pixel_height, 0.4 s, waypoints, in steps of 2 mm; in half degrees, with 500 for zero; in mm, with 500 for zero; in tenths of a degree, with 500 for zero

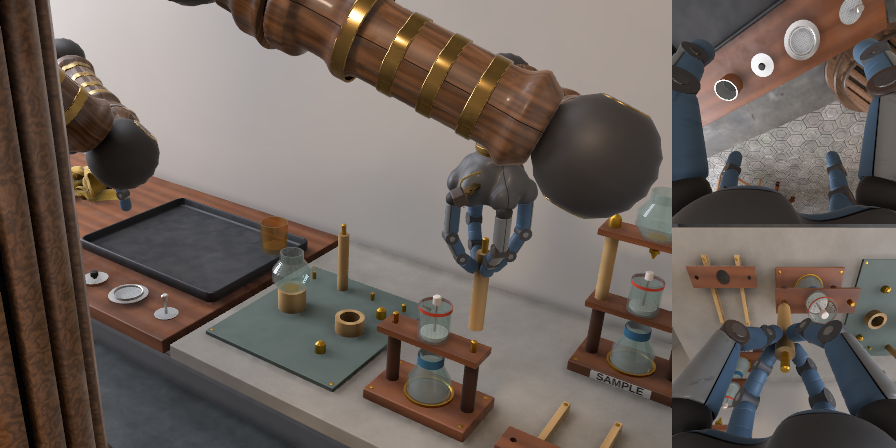R 240 528 1046, 0 100 1, -16 -1 99, 17, tips 0 -16 178, 17 0 178, 0 20 179, -19 0 178. L -521 597 1457, 0 100 0, 94 0 -35, 195, tips 0 110 179, 110 0 179, 0 -110 179, -110 0 179. Base. Camera 1592, 1 41 91, 100 -2 0

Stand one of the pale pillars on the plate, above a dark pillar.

R482269525500500500485t500524485i467501477m499464475r534501476 L080194497500500500500 B500500500
